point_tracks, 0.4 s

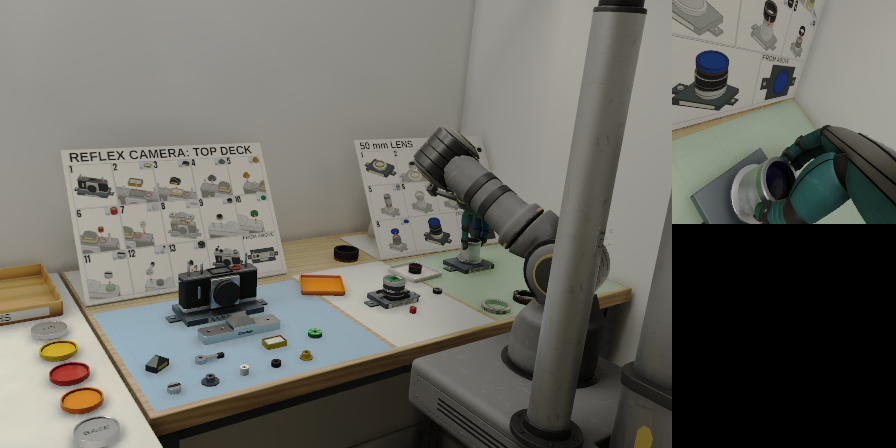R 319 45 1496, -8 96 27, 69 -14 71, 38, tips 13 13 105, 18 65 105, 3 64 105. Base. Camera 499, 6 -96 -28
0: (478.0, 192.5, 1.464)
1: (463.8, 244.1, 1.475)
2: (477.2, 240.1, 1.517)
3: (0.013, 0.013, 0.105)
4: (0.018, 0.065, 0.105)
5: (0.003, 0.064, 0.105)
base: (0.000, 0.000, 0.000)

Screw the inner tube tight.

0: (476.3, 192.2, 1.465)
1: (460.2, 240.8, 1.500)
2: (478.8, 242.5, 1.497)
3: (0.016, 0.041, 0.097)
4: (0.017, 0.046, 0.100)
5: (0.004, 0.055, 0.103)
